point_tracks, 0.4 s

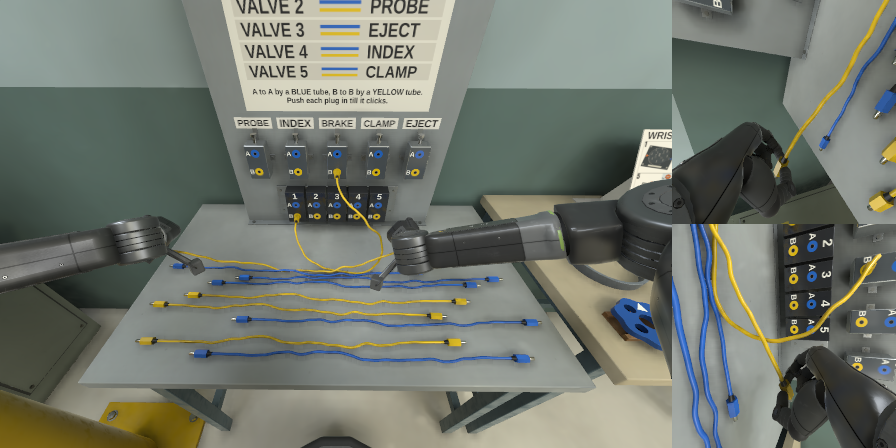R 206 63 656, 62 33 71, -44 -61 66, 2, tips 18 35 106, 18 59 108, 7 46 62, -10 43 55, -22 42 50. L -440 66 591, -68 51 53, -9 66 -75, 2, tips 18 -34 105, 18 -59 107, 7 -45 62, -10 -43 56, -22 -42 50. Base. Head 0 38. Camera 561, 0 -75 -66
0: (390.9, 232.9, 0.571)
1: (413.8, 249.2, 0.649)
2: (408.4, 243.6, 0.664)
3: (0.018, 0.035, 0.106)
4: (0.018, 0.059, 0.108)
5: (0.007, 0.046, 0.062)
6: (-0.010, 0.043, 0.055)
7: (-0.022, 0.042, 0.050)
10: (169.8, 225.2, 0.527)
11: (151.4, 253.7, 0.582)
12: (157.3, 246.9, 0.599)
13: (0.018, -0.034, 0.105)
14: (0.018, -0.059, 0.107)
15: (0.007, -0.045, 0.062)
16: (-0.010, -0.043, 0.056)
17: (-0.022, -0.042, 0.050)
base: (0.000, 0.000, 0.000)
head: (0.001, 0.656)

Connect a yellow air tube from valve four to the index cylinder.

0: (405.1, 226.3, 0.502)
1: (421.0, 241.4, 0.595)
2: (414.4, 236.7, 0.606)
3: (0.019, 0.046, 0.101)
4: (0.021, 0.048, 0.102)
6: (-0.010, 0.044, 0.055)
7: (-0.022, 0.042, 0.051)
10: (174.3, 204.5, 0.481)
11: (165.1, 230.7, 0.559)
12: (172.5, 225.2, 0.573)
13: (0.018, -0.043, 0.101)
14: (0.020, -0.048, 0.101)
17: (-0.021, -0.042, 0.051)
